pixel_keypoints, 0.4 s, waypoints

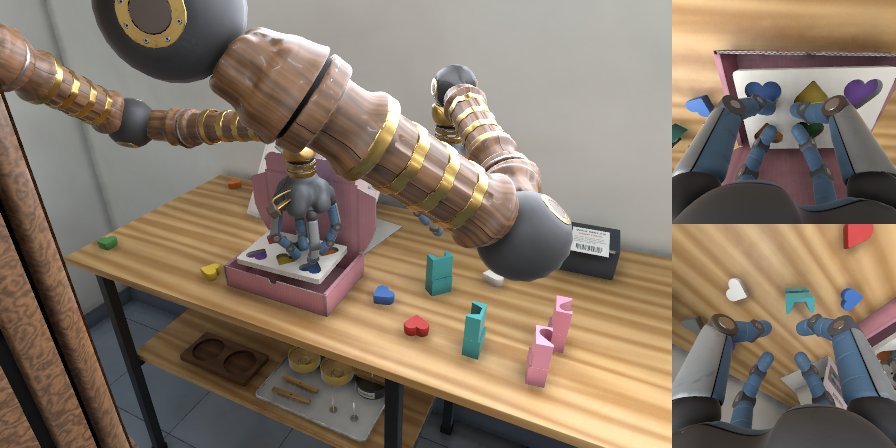R 232 -7 1018, 4 88 47, -87 -20 44, 55, tips 0 -38 179, 37 0 179, 0 37 179, -37 0 179. L -62 57 1042, 4 88 47, -95 17 -25, 34, tips 0 25 177, 30 0 179, 0 -28 178, -28 2 178. Base. Camera 1425, -4 -88 -47

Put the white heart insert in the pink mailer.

R610415501624499499587489502t500500499i501500500m500501500r499500500 L469491520465565521482560518t500492496i485500493m500514493r514497493 B500500500
